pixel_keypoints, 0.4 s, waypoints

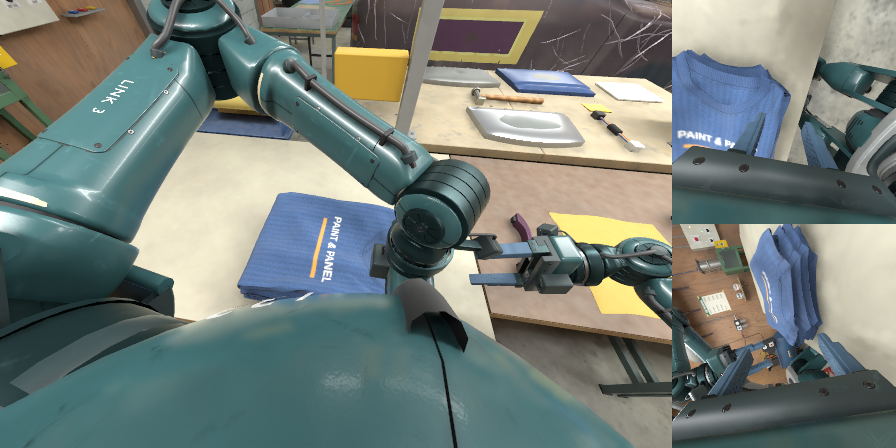R 266 80 415, -93 10 35, 34 62 71, 90. L 90 111 359, -1 62 79, -17 78 -61, 51. Base. Head 18 52. Camera 1340, 0 -62 -79

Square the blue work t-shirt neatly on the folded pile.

R697582526621570558618593483 L575545500554635500555572500 B500500500 E500499
